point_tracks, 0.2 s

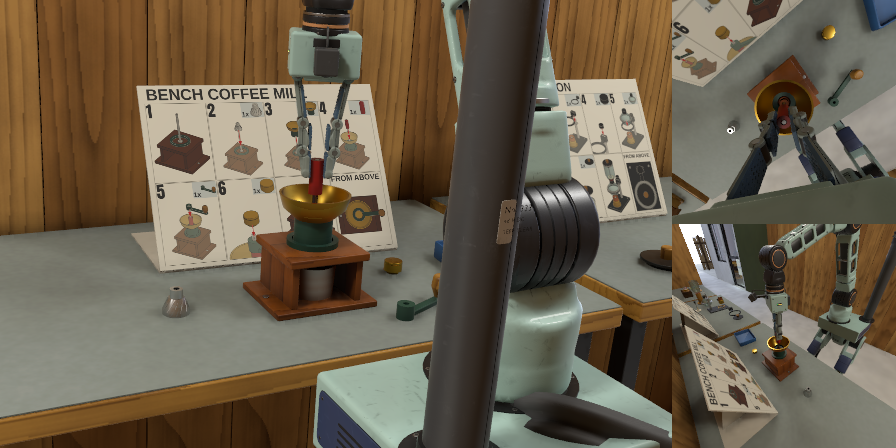R -27 -88 1241, -7 95 31, 99 4 11, 18. Base. Camera 506, 7 -95 -31
0: (321.6, 76.0, 1.204)
1: (302.9, 160.4, 1.239)
2: (329.5, 161.6, 1.243)
base: (0.000, 0.000, 0.000)

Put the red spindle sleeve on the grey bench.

0: (323.4, 45.7, 1.192)
1: (306.5, 132.0, 1.227)
2: (329.4, 133.1, 1.230)
